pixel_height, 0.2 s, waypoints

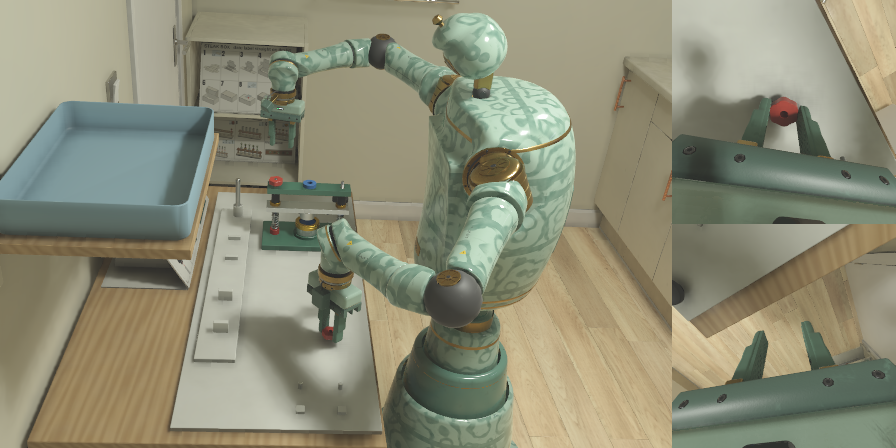R -94 822 1873, 1 100 1, -98 0 21, 42. L 52 927 1184, -1 100 -1, 66 0 -75, 32. Base. Camera 964, 3 50 87, 100 -7 0

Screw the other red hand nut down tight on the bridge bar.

R281141141 L333273113501422501489 B500500500
